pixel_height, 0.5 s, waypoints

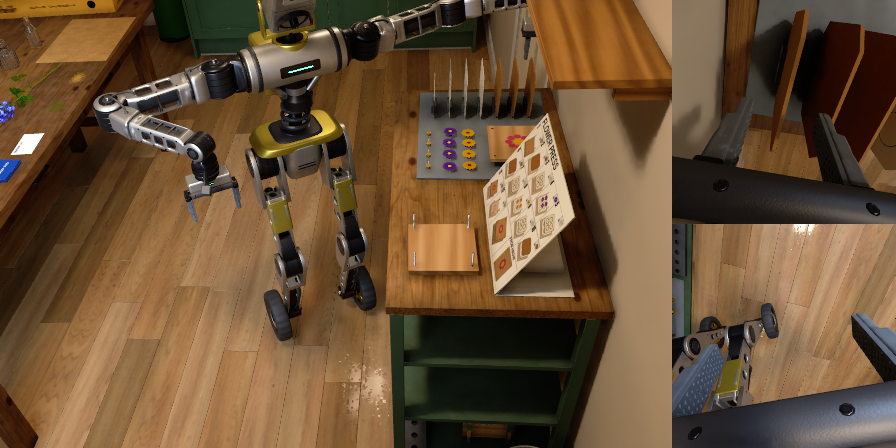R -411 1128 1348, 0 100 0, -93 0 -38, 110. L 564 1047 1928, -4 100 0, -99 -4 12, 52. Base. Camera 1253, -5 67 74, 100 8 0

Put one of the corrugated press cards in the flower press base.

R215209125 L532065167500500499468 B500500500
